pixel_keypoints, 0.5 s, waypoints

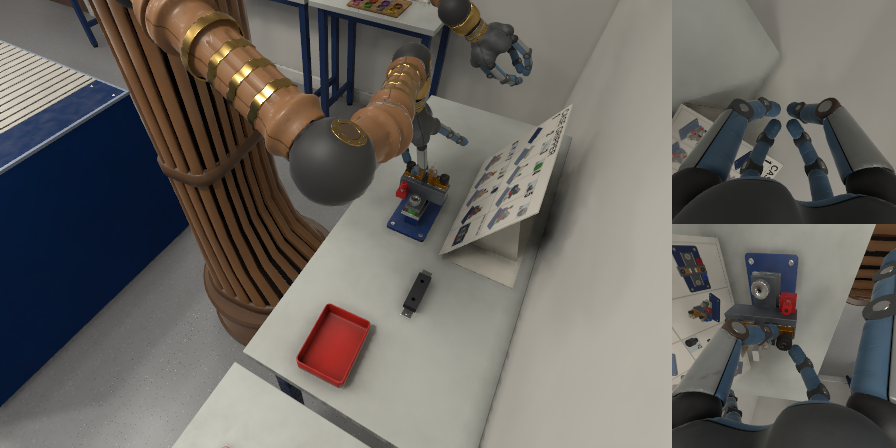R 195 -156 1008, 15 59 79, -30 -74 60, 28, tips 0 -24 179, 142 0 161, 0 24 179, -145 0 158. L 532 -438 1135, 79 44 42, 32 -89 34, 19, tips 0 19 179, 20 0 179, 0 -19 179, -19 0 179. Base. Camera 845, 0 -63 -78

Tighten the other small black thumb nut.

R574355500576413507572404493t500507500i505500496m500494500r500500499 L654236500t500501500i500501500m500500500r500500500 B500500500
